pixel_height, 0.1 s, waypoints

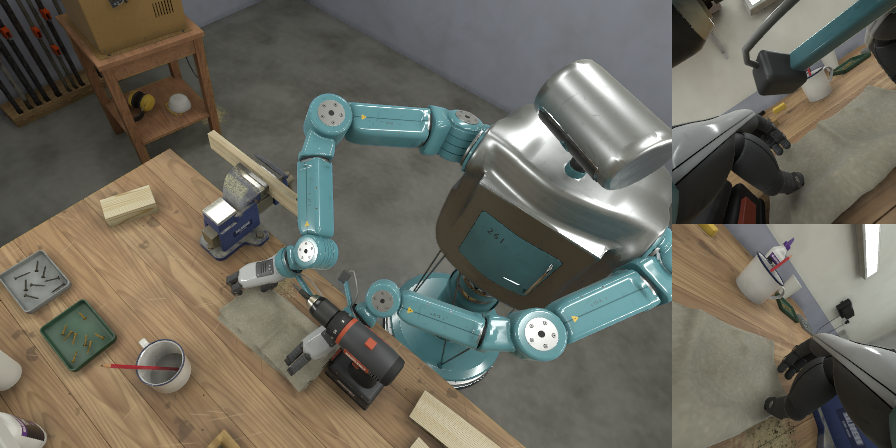R -123 865 407, -22 97 13, -97 -20 -15, 40, tips 14 19 124, 21 74 125, 4 74 125. L -2 861 256, -38 92 -8, 67 34 66, 40, tips 15 -19 124, 21 -74 125, 4 -75 125. Camera 886, 7 82 57, 100 -8 0

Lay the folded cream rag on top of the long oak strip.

R251288019500500500499t501500500i500500500m500500500 L301355023500500501501t500500500i500500500m500500500
